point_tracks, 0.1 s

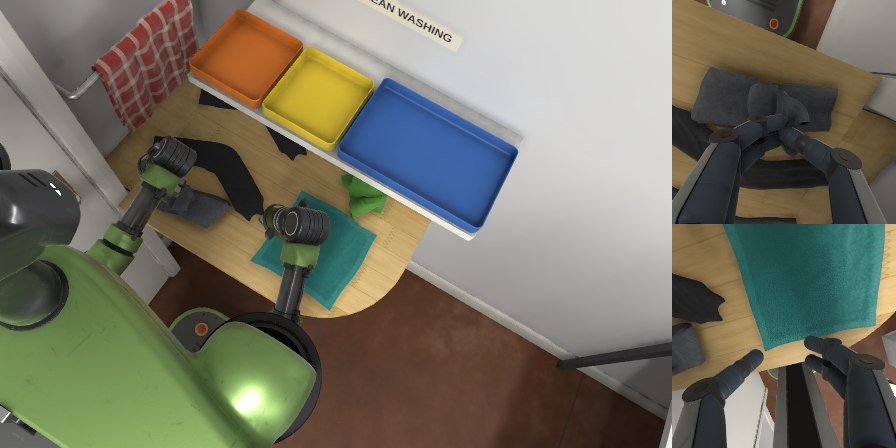R -140 39 1193, -12 36 93, 76 63 -15, 45, tips 0 -31 146, 12 30 147, -12 30 147. L -449 -95 1277, -8 34 94, -96 -29 2, 0, tips 0 4 140, 12 -7 144, -12 -8 144. Base. Camera 1284, 11 -36 -93
0: (279.7, 221.5, 1.082)
1: (269.9, 230.5, 1.198)
2: (288.9, 246.9, 1.188)
3: (0.000, -0.031, 0.146)
4: (0.012, 0.030, 0.147)
5: (-0.012, 0.030, 0.147)
10: (156.2, 167.7, 1.165)
11: (164.9, 186.7, 1.278)
12: (171.9, 188.8, 1.277)
13: (0.000, 0.004, 0.140)
14: (0.012, -0.007, 0.144)
15: (-0.012, -0.008, 0.144)
base: (0.000, 0.000, 0.000)

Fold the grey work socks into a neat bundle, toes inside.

0: (279.8, 221.5, 1.082)
1: (269.9, 230.5, 1.198)
2: (289.0, 246.9, 1.188)
3: (0.000, -0.032, 0.146)
5: (-0.012, 0.031, 0.147)
10: (163.5, 170.6, 1.158)
11: (171.4, 187.6, 1.272)
12: (178.4, 190.1, 1.272)
13: (0.000, -0.014, 0.130)
14: (0.012, 0.011, 0.135)
15: (-0.012, 0.010, 0.135)
